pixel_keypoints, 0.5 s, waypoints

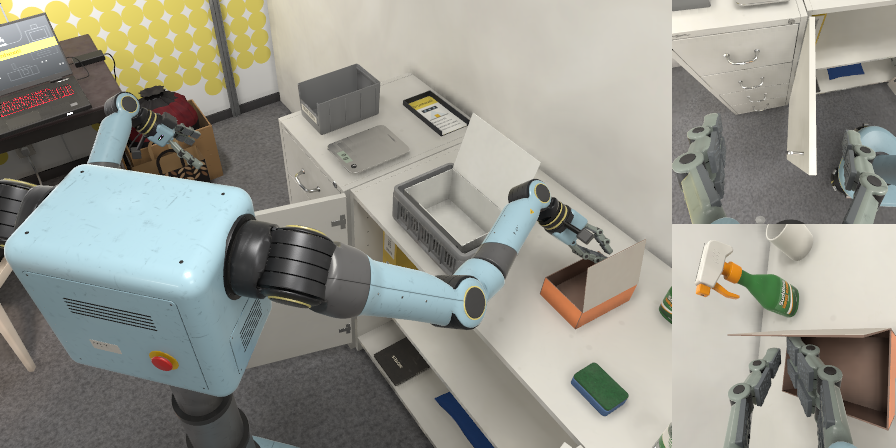R 589 65 1262, 81 52 28, -57 81 14, 8. L -372 -193 1556, 66 40 63, 27 66 -70, 104. Camera 1987, -4 -71 -71

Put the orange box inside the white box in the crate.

R726500504748558520730575512 L325359500
